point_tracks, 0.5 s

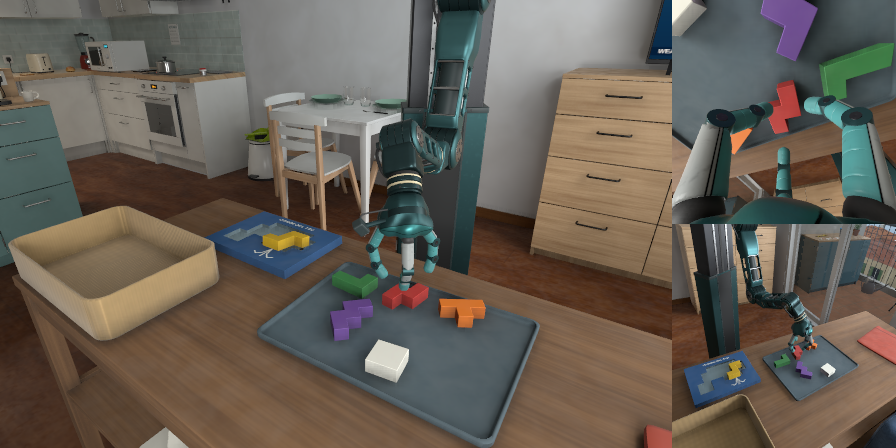R 120 94 774, 3 91 41, -1 -41 91, 65, tips 0 -24 153, 31 18 153, -54 31 152. Base. Camera 475, -2 -91 -42
0: (403.7, 213.9, 0.725)
1: (404.6, 287.1, 0.736)
2: (397.6, 262.7, 0.813)
3: (0.000, -0.024, 0.153)
4: (0.031, 0.018, 0.153)
5: (-0.054, 0.031, 0.152)
base: (0.000, 0.000, 0.000)

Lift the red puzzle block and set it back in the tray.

0: (402.9, 223.4, 0.734)
1: (403.8, 295.6, 0.744)
2: (397.0, 270.7, 0.822)
5: (-0.054, 0.032, 0.152)
